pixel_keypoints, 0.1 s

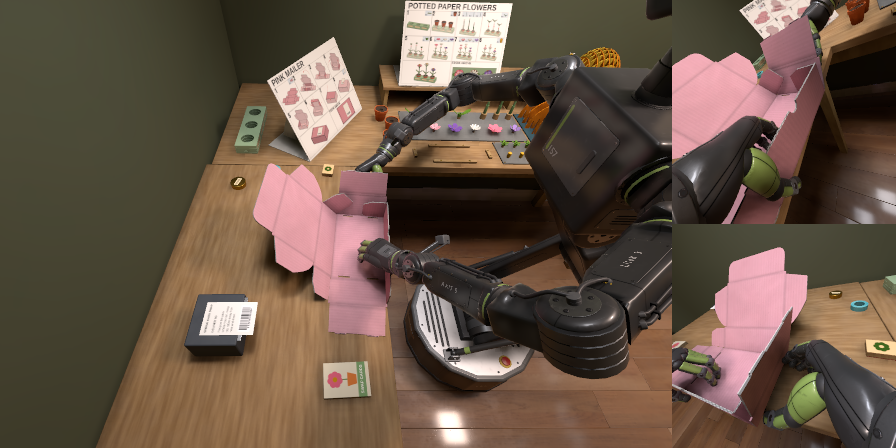R 96 -87 980, 0 100 1, -100 0 1, 78, tips 15 0 124, 21 92 126, 4 94 125, -12 94 122, -27 94 107. L 124 106 875, -1 47 88, 64 68 -36, 59, tips 16 -14 124, 21 -84 126, 5 -91 124, -12 -85 121, -27 -82 109. Base. Camera 1533, 2 -63 -77

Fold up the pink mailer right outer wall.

R522401509535457494507456503t500510501i500498500m500497500r500499500l499500500 L550533514554574511536548510t499501500i500499500m499507501r500505500l500500500 B500500500
